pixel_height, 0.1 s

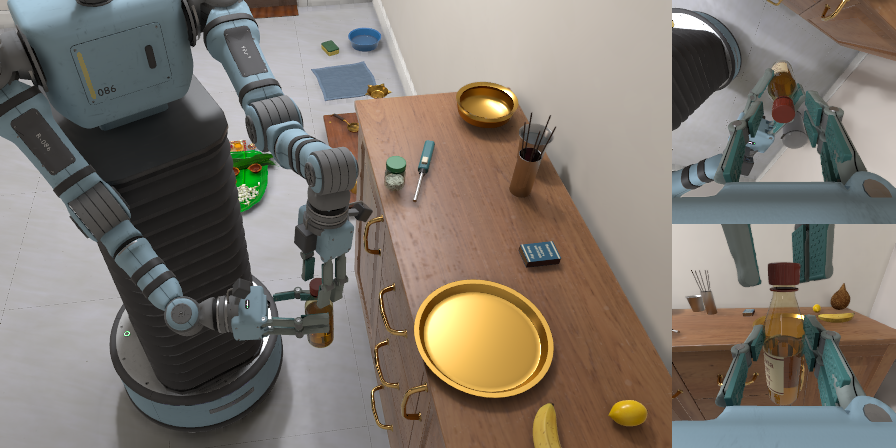R -34 904 629, 100 0 7, 7 0 -100, 47. L -30 830 630, -10 99 -11, 59 -3 -81, 52. Camera 1022, 0 74 68, 100 0 0

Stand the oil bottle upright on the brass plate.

R317308118500500500494 L320280190482469520500
